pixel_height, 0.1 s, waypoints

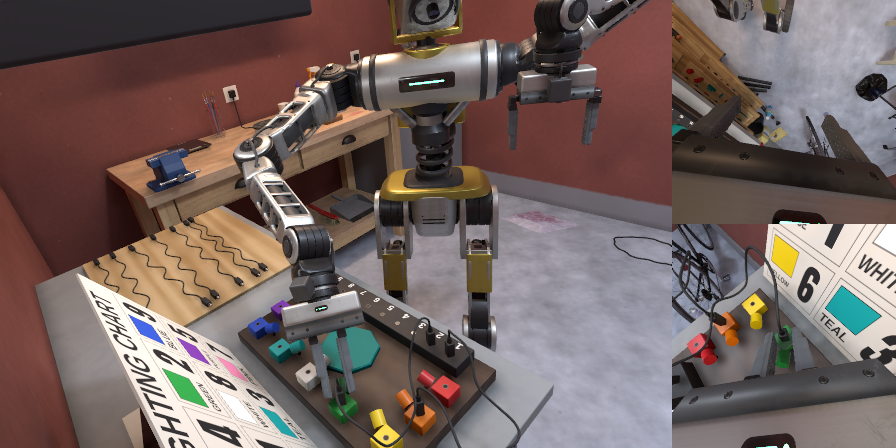R -67 457 387, 13 72 -69, -98 0 -18, 22. L 350 264 714, 0 100 0, 97 0 -23, 110. Base. Camera 524, -7 47 88, 99 15 0

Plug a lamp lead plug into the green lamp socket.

R337384067499499499504 L548139260 B500500500
